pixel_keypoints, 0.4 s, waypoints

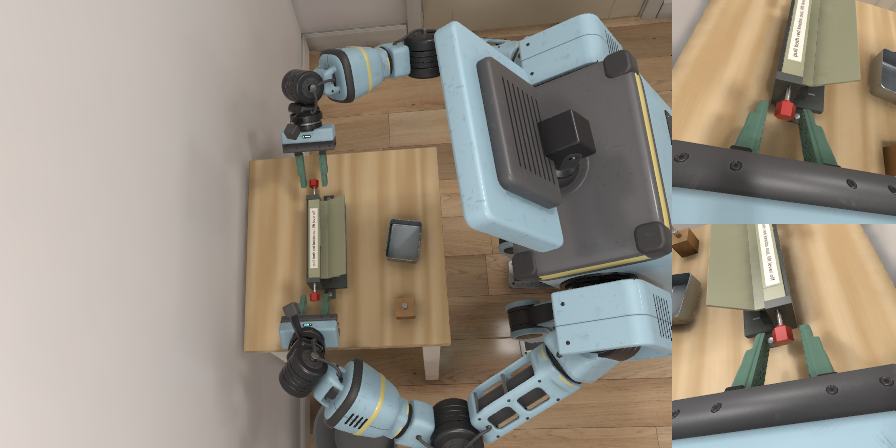R -48 -95 1469, 10 93 35, -99 6 14, 36. L -44 160 1377, 7 -51 86, 99 -6 -12, 36. Base. Camera 1392, -14 -33 -93

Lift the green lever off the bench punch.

R484346469496428477470428471 L471662470492603472463605472 B500500500
